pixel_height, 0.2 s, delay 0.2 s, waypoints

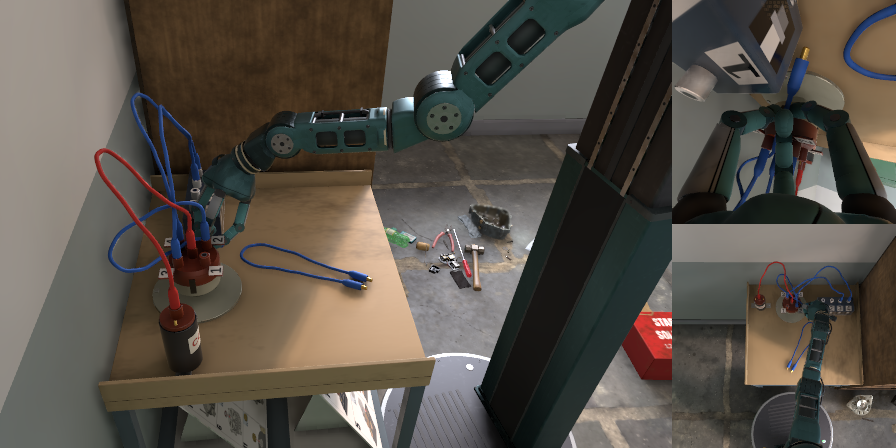R -202 635 753, -38 80 -47, 76 -2 -65, 11, tips 0 -12 152, 14 8 153, 12 -7 130. Base. Camera 705, 3 62 79, 100 -5 0

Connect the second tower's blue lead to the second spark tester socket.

R204237070500501500489t500505499i491495498m500500500 B500500500
